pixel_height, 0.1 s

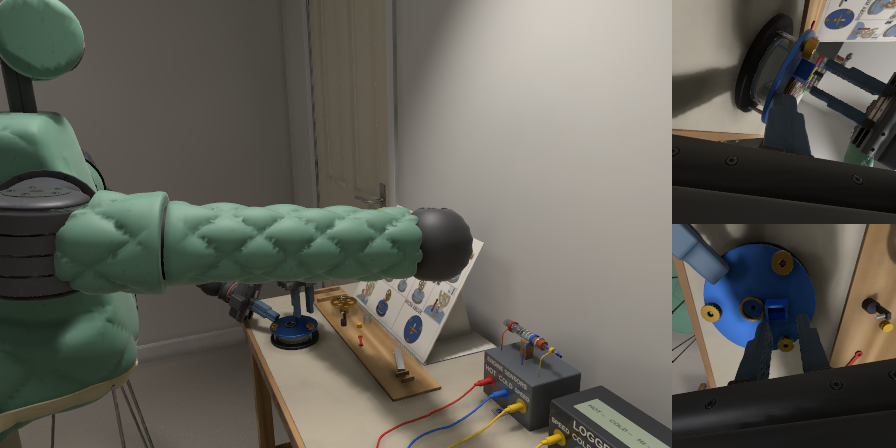R -105 539 1189, 1 100 0, 81 -1 59, 26. L -184 565 1213, 80 32 -51, 36 -93 -2, 0. Base. Camera 615, -1 26 97, 100 5 0

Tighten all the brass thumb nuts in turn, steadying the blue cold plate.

R305311077499447501500 L273316048500500501500
